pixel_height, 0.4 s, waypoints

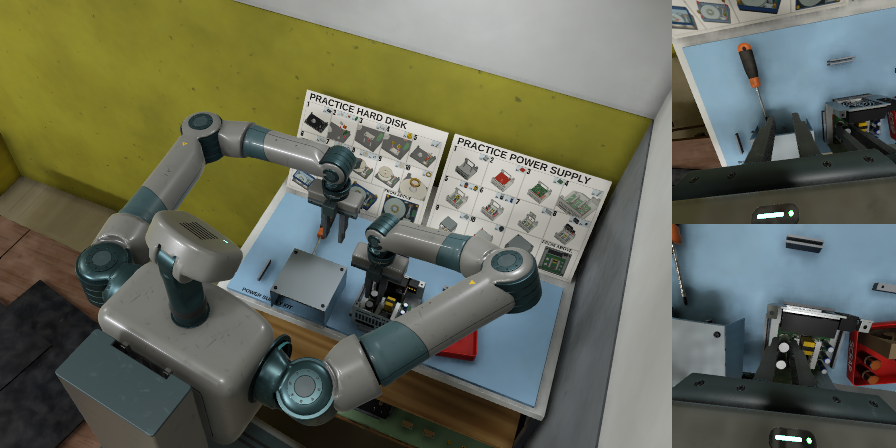R 151 1430 923, -1 100 1, 92 1 -39, 21. L 45 1354 1055, 0 100 0, 92 0 -40, 32. Base. Camera 1496, 3 78 63, 100 -4 0

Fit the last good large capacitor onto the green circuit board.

R373295057500500500494 L333233143500500500500 B500500500
